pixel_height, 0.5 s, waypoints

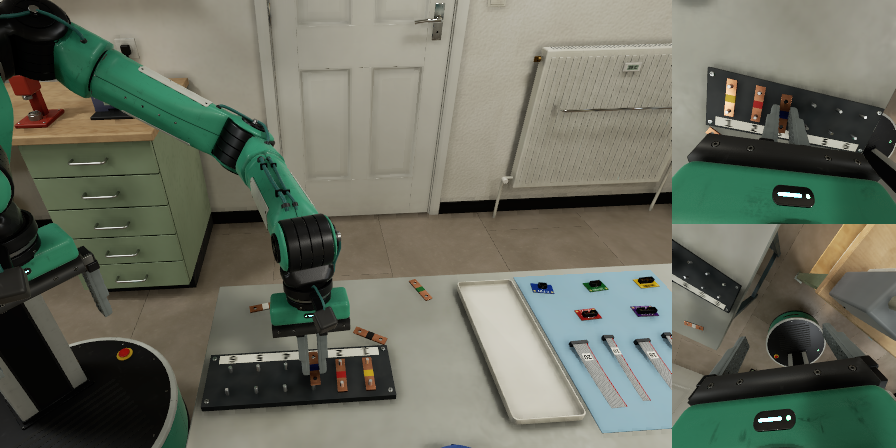R -332 399 344, 0 100 0, -66 0 -75, 110. L -39 574 431, 3 98 -21, -99 1 -12, 14. Camera 621, -1 58 81, 100 1 0

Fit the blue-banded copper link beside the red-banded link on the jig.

R051333222500500500500 L312366040500506500486
